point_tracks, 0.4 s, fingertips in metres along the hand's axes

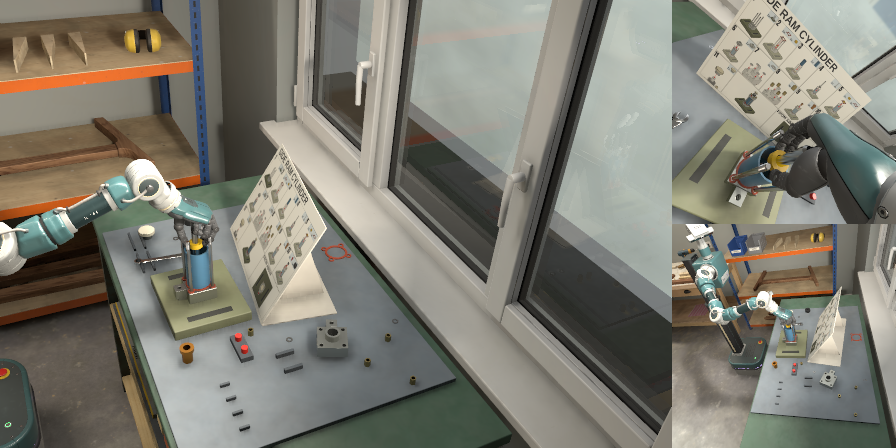R -329 39 1597, -6 83 55, 89 -20 40, 25, tips 15 26 125, 24 65 125, 7 65 125, -10 42 56, -22 42 51. Base. Camera 1920, 6 -83 -56
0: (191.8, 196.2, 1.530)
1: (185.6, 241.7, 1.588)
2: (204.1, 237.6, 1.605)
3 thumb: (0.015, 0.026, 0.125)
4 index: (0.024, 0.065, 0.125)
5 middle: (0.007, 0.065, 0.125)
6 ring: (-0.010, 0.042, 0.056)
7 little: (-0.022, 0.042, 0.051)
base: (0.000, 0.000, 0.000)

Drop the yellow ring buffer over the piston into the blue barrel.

0: (191.7, 191.0, 1.522)
1: (184.2, 237.2, 1.579)
2: (205.3, 232.6, 1.599)
3 thumb: (0.015, 0.022, 0.125)
4 index: (0.024, 0.069, 0.125)
5 middle: (0.007, 0.068, 0.125)
6 ring: (-0.010, 0.043, 0.056)
7 little: (-0.021, 0.041, 0.051)
